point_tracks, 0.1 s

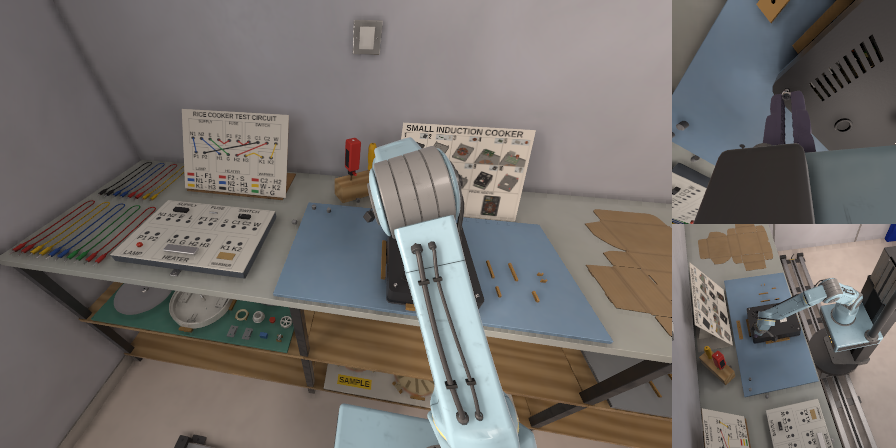R 176 -29 794, 20 55 81, 78 42 -47, 8. Base. Camera 599, 0 -74 -67
0: (391.9, 187.4, 0.697)
1: (388.6, 211.6, 0.801)
2: (396.6, 215.3, 0.788)
base: (0.000, 0.000, 0.000)

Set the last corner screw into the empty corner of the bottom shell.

0: (391.8, 188.1, 0.698)
1: (389.6, 212.6, 0.800)
2: (395.4, 215.3, 0.791)
